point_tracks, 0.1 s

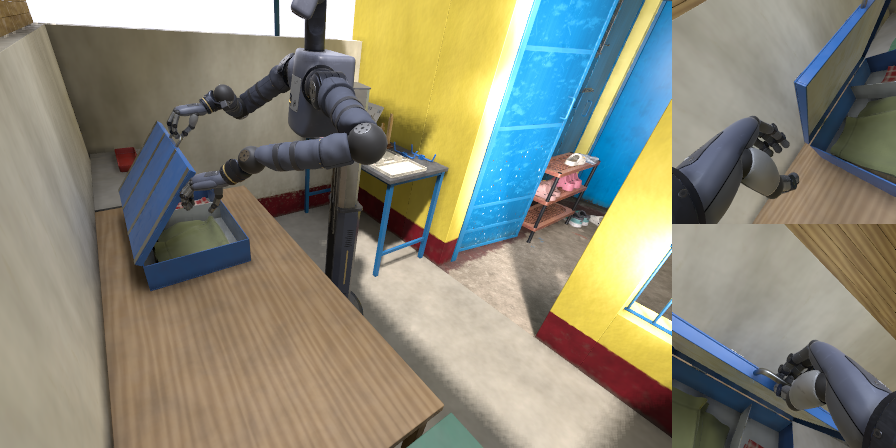R -564 -317 1175, -43 87 25, -72 -17 -67, 0, tips 16 40 124, 22 54 124, 4 56 124, -13 57 122, -27 54 109. L -390 -53 949, -37 80 48, 93 30 21, 40, tips 15 -20 124, 21 -74 126, 4 -74 126, -13 -75 122, -28 -77 110. Base. Camera 806, 7 -85 -52
0: (188.7, 102.7, 1.145)
1: (180.8, 135.7, 1.181)
2: (175.0, 133.7, 1.168)
3: (0.016, 0.040, 0.124)
4: (0.022, 0.054, 0.124)
5: (0.004, 0.056, 0.124)
6: (-0.013, 0.057, 0.122)
7: (-0.027, 0.054, 0.109)
10: (208.0, 168.4, 0.891)
11: (211.0, 207.9, 0.956)
12: (190.1, 201.4, 0.943)
13: (0.015, -0.020, 0.124)
14: (0.021, -0.074, 0.126)
15: (0.004, -0.074, 0.126)
16: (-0.013, -0.075, 0.122)
17: (-0.028, -0.077, 0.110)
base: (0.000, 0.000, 0.000)

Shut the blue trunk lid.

0: (191.1, 101.3, 1.145)
1: (183.2, 134.3, 1.181)
2: (177.4, 132.4, 1.168)
3: (0.019, 0.068, 0.110)
4: (0.020, 0.041, 0.118)
5: (0.004, 0.050, 0.122)
6: (-0.012, 0.053, 0.120)
7: (-0.026, 0.054, 0.109)
10: (208.0, 168.3, 0.891)
11: (211.0, 207.8, 0.955)
12: (190.0, 201.4, 0.943)
13: (0.015, -0.020, 0.125)
14: (0.021, -0.074, 0.125)
15: (0.004, -0.074, 0.125)
